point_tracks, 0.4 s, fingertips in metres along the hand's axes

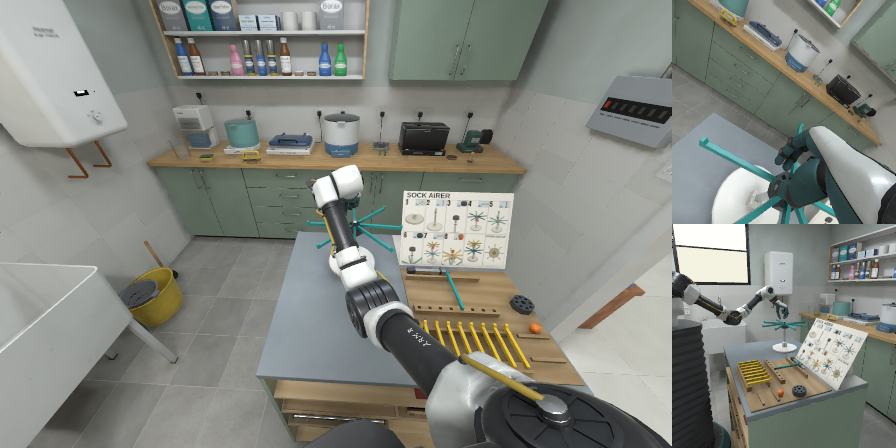R 23 -30 788, -3 76 64, 12 -64 76, 17, tips 15 31 125, 24 63 126, 7 63 126, -10 40 63, -22 40 57. Base. Camera 692, 0 -80 -60
0: (343.3, 184.7, 0.710)
1: (340.9, 217.8, 0.773)
2: (341.9, 211.4, 0.802)
3 thumb: (0.015, 0.031, 0.125)
4 index: (0.024, 0.063, 0.126)
5 middle: (0.007, 0.063, 0.126)
6 ring: (-0.010, 0.040, 0.063)
7 little: (-0.022, 0.040, 0.057)
base: (0.000, 0.000, 0.000)

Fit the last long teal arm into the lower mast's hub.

0: (371.4, 184.6, 0.679)
1: (363.8, 218.1, 0.746)
2: (367.0, 211.9, 0.772)
4 index: (0.024, 0.064, 0.125)
5 middle: (0.007, 0.062, 0.125)
6 ring: (-0.010, 0.040, 0.065)
7 little: (-0.022, 0.040, 0.058)
